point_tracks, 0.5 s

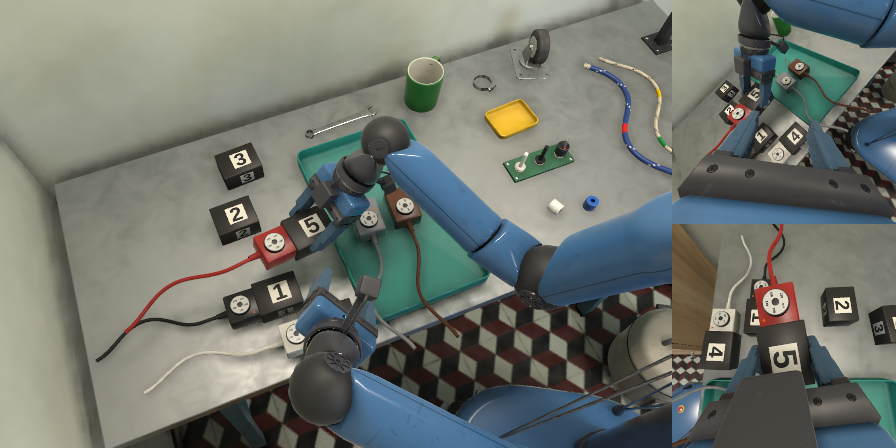R -48 7 1023, -55 60 57, -50 -79 35, 65. L 13 102 832, 11 -33 94, 78 62 12, 68. Camera 1033, 0 -48 -88
0: (346.4, 183.0, 0.954)
1: (319.8, 246.5, 1.008)
2: (296.1, 208.2, 1.038)
10: (334.0, 337.7, 0.720)
11: (367.4, 313.0, 0.838)
12: (319.9, 276.0, 0.827)

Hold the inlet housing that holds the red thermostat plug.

0: (389.3, 184.9, 0.897)
1: (359.4, 251.4, 0.951)
2: (327.0, 219.4, 0.958)
10: (334.4, 338.0, 0.719)
11: (367.7, 313.1, 0.837)
12: (320.2, 276.1, 0.827)
